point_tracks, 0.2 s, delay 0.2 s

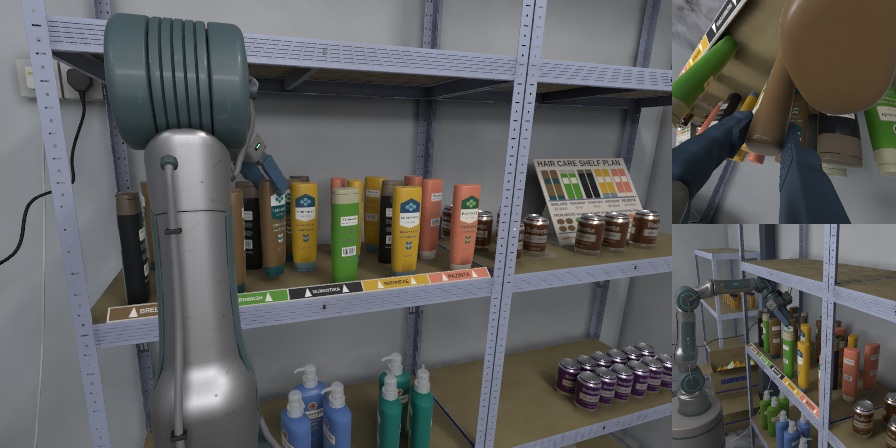R -159 -83 838, 35 60 72, -85 -12 51, 38. Base. Camera 1333, 1 -98 -22
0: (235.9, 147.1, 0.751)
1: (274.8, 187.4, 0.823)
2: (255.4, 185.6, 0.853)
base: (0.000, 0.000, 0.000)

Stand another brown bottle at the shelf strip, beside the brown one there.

0: (231.2, 146.5, 0.759)
1: (273.2, 187.7, 0.811)
2: (262.0, 185.7, 0.848)
